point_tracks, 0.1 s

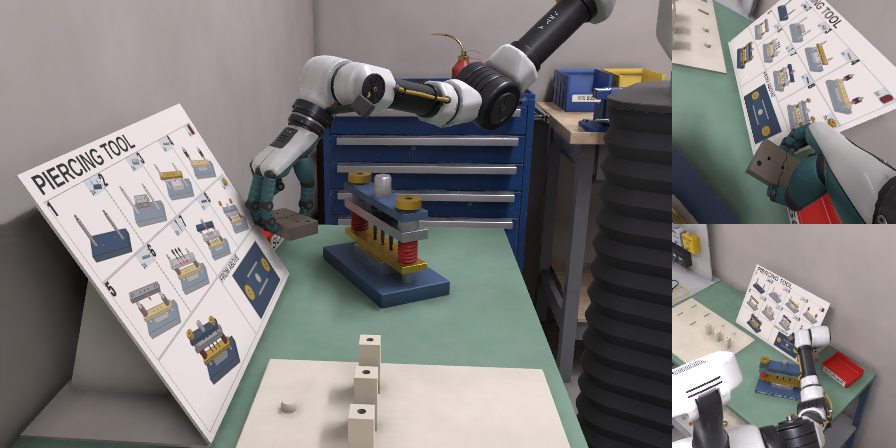R -76 -8 1028, 3 95 32, -78 22 -59, 46, tips 15 15 125, 24 76 126, 7 76 126, -10 43 56, -22 42 50. Base. Camera 1263, -2 -95 -31
0: (280.4, 139.9, 0.991)
1: (302.5, 213.4, 1.048)
2: (266.7, 222.8, 1.009)
3: (0.015, 0.015, 0.125)
4: (0.024, 0.076, 0.126)
5: (0.007, 0.076, 0.126)
6: (-0.010, 0.043, 0.056)
7: (-0.022, 0.042, 0.050)
base: (0.000, 0.000, 0.000)

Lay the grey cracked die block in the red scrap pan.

0: (265.3, 132.2, 1.035)
1: (283.7, 204.1, 1.088)
2: (255.7, 210.4, 1.060)
3: (0.017, 0.052, 0.114)
4: (0.022, 0.057, 0.122)
5: (0.006, 0.057, 0.119)
6: (-0.010, 0.044, 0.055)
